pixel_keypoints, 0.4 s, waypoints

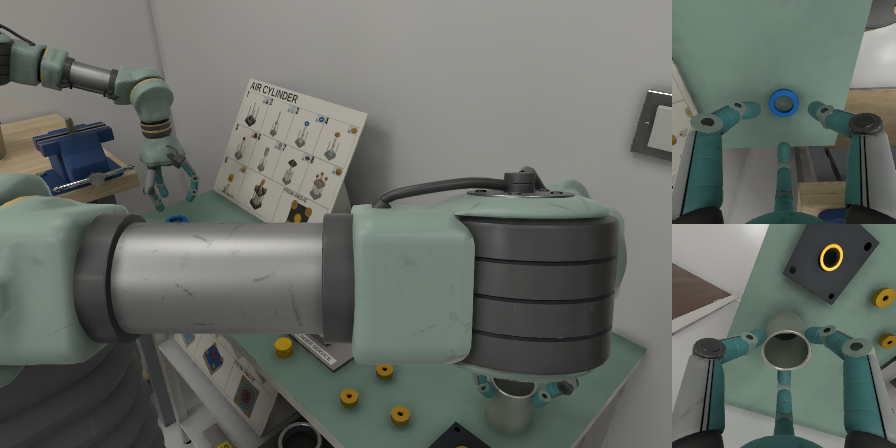R 230 202 630, 2 87 50, -66 -36 65, 52, tips 0 -31 146, 31 18 147, -30 18 147. L -371 -60 1109, 2 87 50, -34 48 -81, 61, tips 0 39 147, 33 -19 146, -33 -19 147. Base. Camera 566, -3 -86 -50

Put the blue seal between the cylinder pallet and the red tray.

R694625501698753508658716493t500508498i485494496m515495496 L330421526328506523351479527t500500500i501499500m500500500 B500500500
